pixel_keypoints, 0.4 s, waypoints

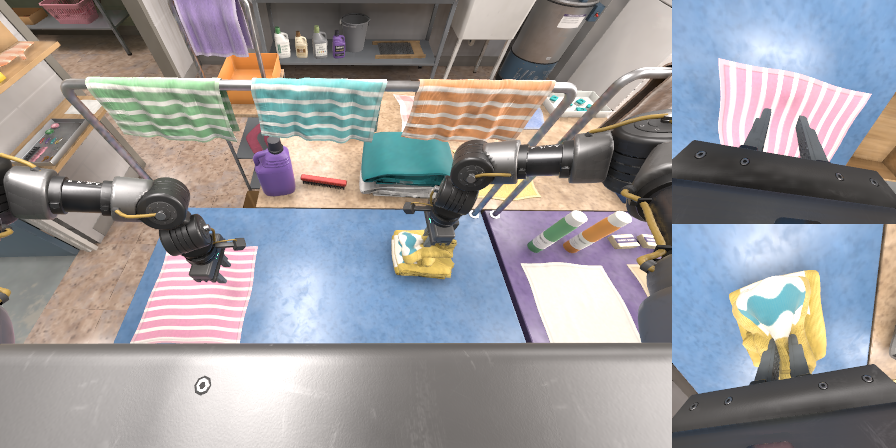R 265 47 736, 0 53 85, 1 -85 53, 14. L -310 132 700, 0 53 85, -1 85 -53, 36. Base. Head 0 58. Camera 1626, 0 -53 -85

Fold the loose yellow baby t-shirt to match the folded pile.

R602493518589531519587520513 L369542500385585500390556500 B500500500 E500500
